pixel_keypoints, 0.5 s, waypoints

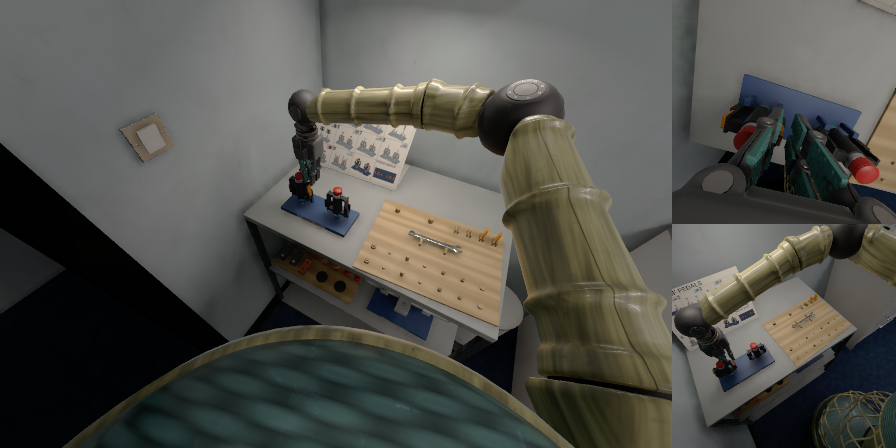R -84 -161 840, 0 65 76, 88 36 -32, 15. Camera 682, 0 -64 -76

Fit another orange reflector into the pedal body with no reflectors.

R471377495471424493478427497
